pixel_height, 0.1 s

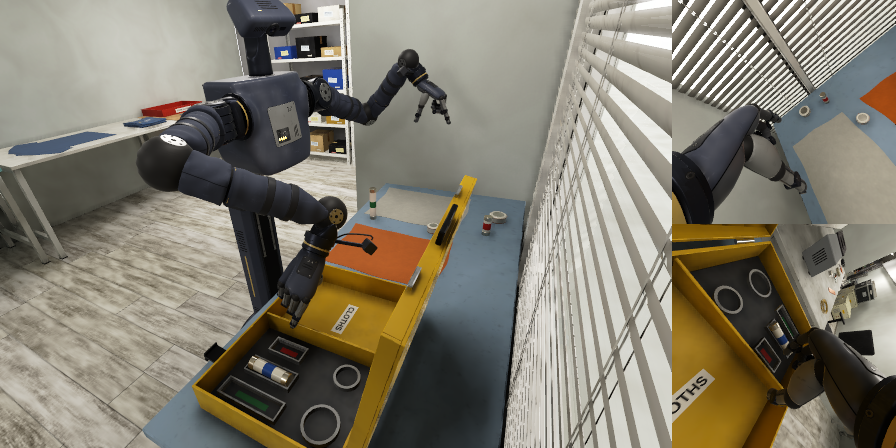R -111 511 551, -29 94 18, -32 9 -94, 41, tips 15 8 124, 15 85 125, 6 44 74, -10 40 66, -22 39 60. L 328 277 1234, 0 100 0, -84 0 54, 72, tips 15 12 123, 15 -106 124, 6 -44 75, -10 -40 66, -21 -39 60. Base. Camera 622, -3 48 88, 100 7 0

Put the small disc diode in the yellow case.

R316292117502491491501t500500500i500500500m500500500r500500499l501500499 L431119346500500500499t500500500i500500500m500501500r500500500l500500501 B500500500
